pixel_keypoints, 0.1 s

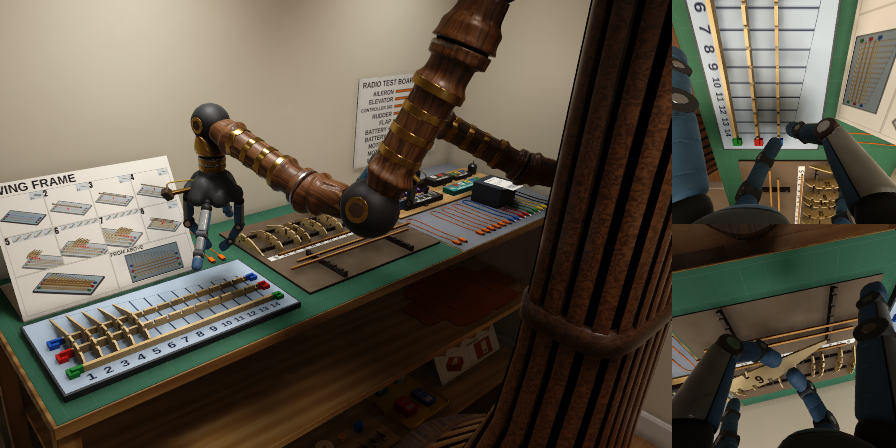R 112 -45 1525, -32 80 50, -92 -40 5, 17, tips 0 -18 163, 132 0 169, 0 18 163, -122 0 175. L -280 43 1325, -5 91 40, -100 -7 4, 16, tips 0 17 179, 146 0 157, 0 -18 179, -145 0 159. Base. Camera 1483, 5 -91 -40

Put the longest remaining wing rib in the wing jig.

R561414504543470505537464503t500504497i500500500m500495496r500500500 L377454500372526500385527500i500500500m500500500r498500498 B500500500
